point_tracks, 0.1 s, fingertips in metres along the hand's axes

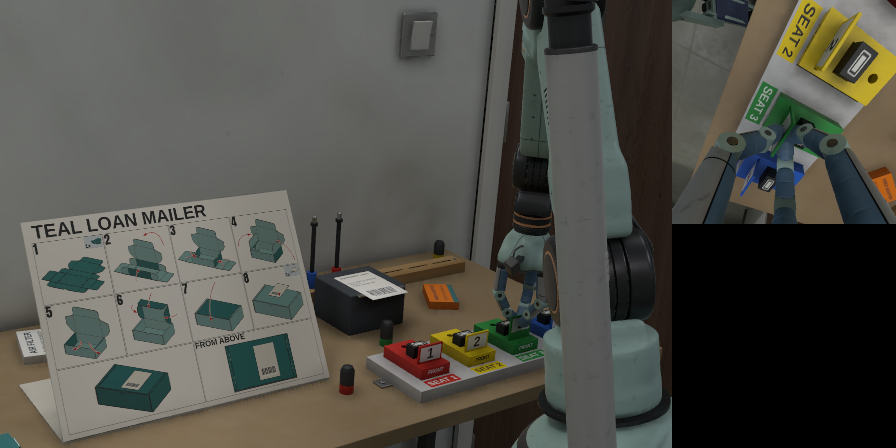R 300 151 1663, -6 95 30, -56 -28 78, 0, tips 0 -9 146, 6 5 146, -5 5 146. Base. Camera 702, 5 -95 -30
0: (527.8, 246.2, 1.627)
1: (523.5, 317.9, 1.656)
2: (515.0, 313.5, 1.671)
3 thumb: (0.000, -0.009, 0.146)
4 index: (0.006, 0.005, 0.146)
5 middle: (-0.005, 0.005, 0.146)
base: (0.000, 0.000, 0.000)

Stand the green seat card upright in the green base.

0: (527.4, 249.7, 1.629)
1: (525.0, 322.2, 1.654)
2: (512.7, 315.9, 1.676)
3 thumb: (0.000, 0.008, 0.137)
4 index: (-0.012, -0.007, 0.133)
5 middle: (0.013, -0.007, 0.132)
